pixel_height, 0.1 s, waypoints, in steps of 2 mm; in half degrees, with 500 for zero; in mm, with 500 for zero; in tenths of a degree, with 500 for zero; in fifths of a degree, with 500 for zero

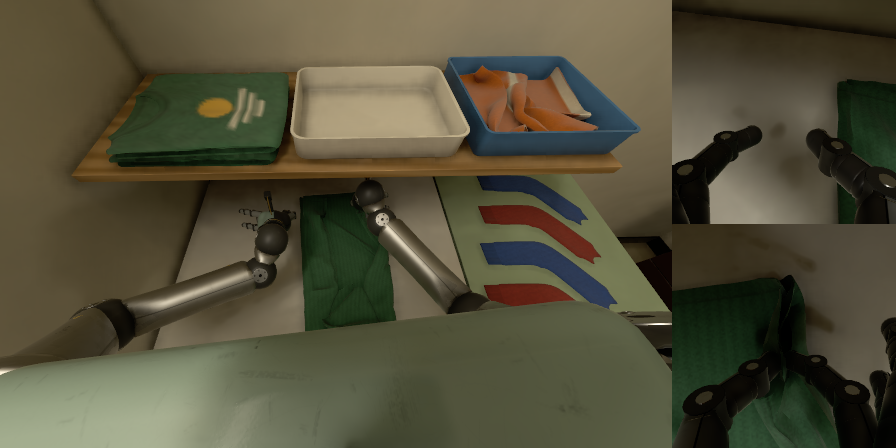R 104 679 496, 7 86 51, 100 -9 1, 0, tips 0 -10 145, 23 80 145, 0 6 147, -23 78 145. L -194 636 422, -19 64 74, 98 8 18, 34, tips 0 27 145, 23 -103 129, 0 -25 146, -23 -102 129. Base. Head -6 59. Camera 1486, 0 86 52, 100 0 0

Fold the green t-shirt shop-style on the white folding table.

R361200408498499500501t500534477i500500500m500454460r500499500 L276213425500500500501t500500500i500500500m500500500r500500500 B500500500
